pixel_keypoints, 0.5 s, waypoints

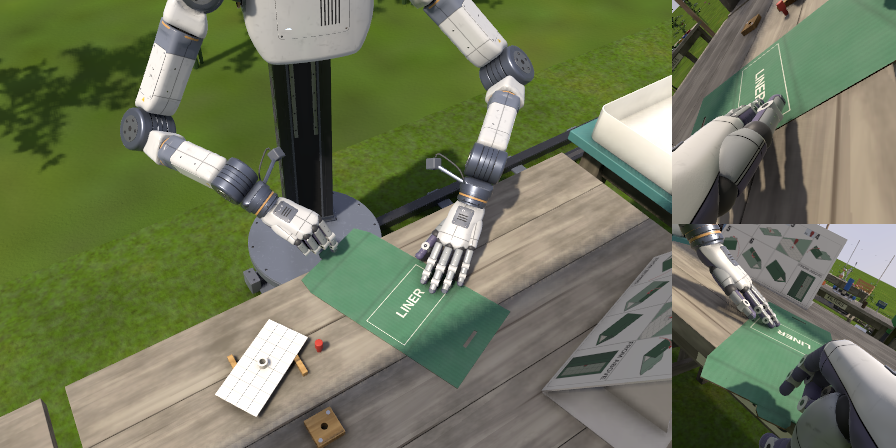R -28 43 1184, 44 62 65, 73 17 -66, 25, tips 15 19 124, 15 75 125, 6 43 75, -10 40 66, -22 39 60. L 230 79 1211, -4 74 67, 47 -58 67, 32, tips 55 -104 74, 27 -145 95, 4 -157 98, -18 -146 97, -39 -121 87. Base. Camera 923, -1 -67 -74

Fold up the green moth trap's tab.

R457477504480530502494535501t500500500i500500500m500500500r500500500l501500499 L617493503610545502602564506t500500500i500500501m501508509r500501500l499498497 B500500500
